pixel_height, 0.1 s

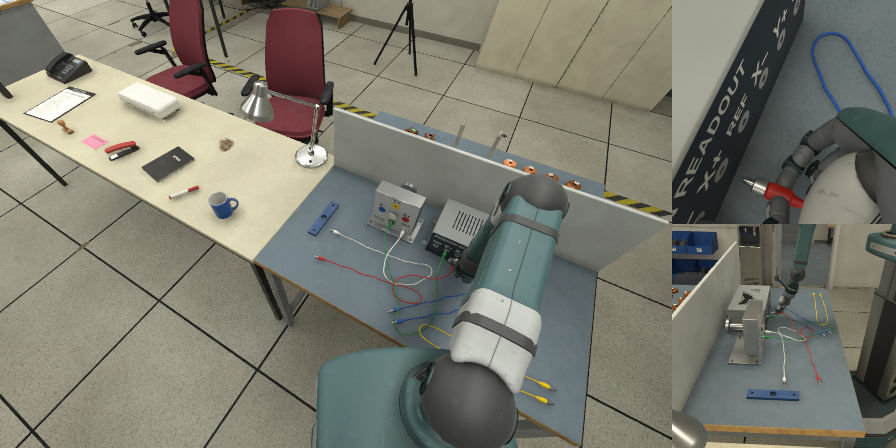R 411 961 516, -27 69 67, 63 65 -42, 2, tips 18 34 106, 20 56 108, 7 46 61. Base. Camera 1010, 0 81 59, 100 0 0

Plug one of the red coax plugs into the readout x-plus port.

R451265048500500500498t502509496i500491495m500500501 B500500500
